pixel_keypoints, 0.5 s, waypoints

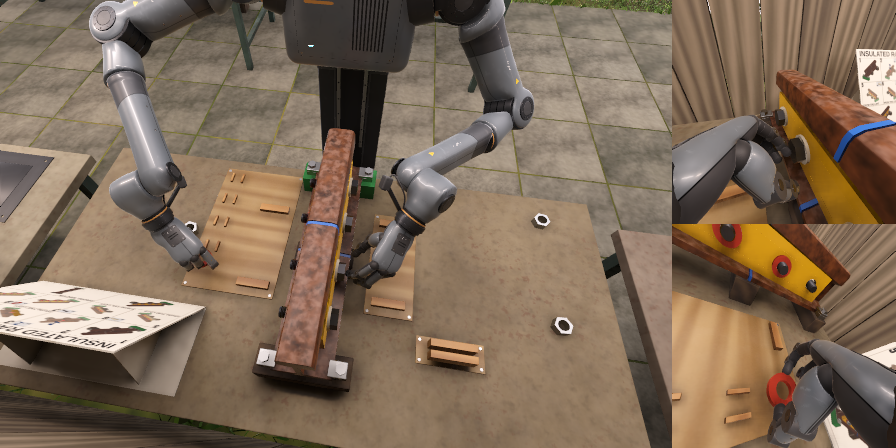R -329 87 835, 0 51 86, 69 62 -37, 25, tips 17 17 108, 27 75 109, 6 44 64, -13 41 57. L 43 86 741, -61 33 72, 15 -84 51, 34, tips 16 -21 123, 26 -72 125, 6 -72 125, -13 -40 66. Base. Camera 795, 0 -51 -86

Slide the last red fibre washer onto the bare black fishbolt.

R345515489362544488369556494t501506499i500495499m500501499r500500500 L561534497522539499519576495t500500500i500499500m500499500r500500500 B500500500
